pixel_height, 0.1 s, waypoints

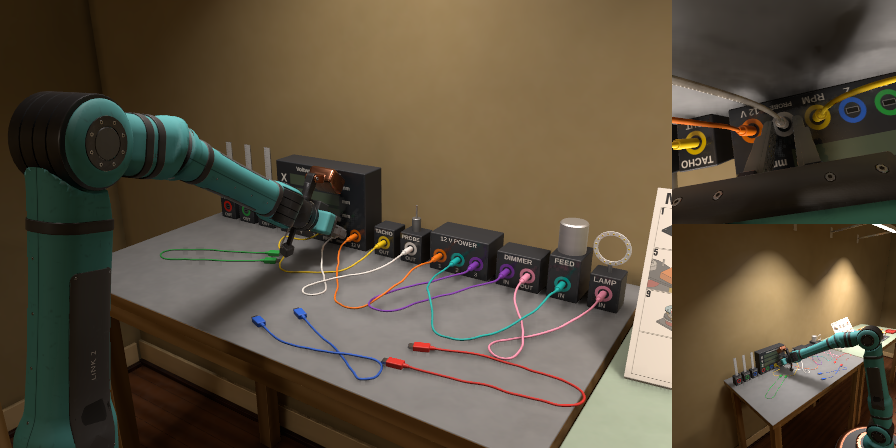R -17 516 1384, 51 54 68, -80 0 60, 22. Camera 561, -1 34 94, 100 3 0

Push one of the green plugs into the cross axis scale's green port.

R331227056499500500500
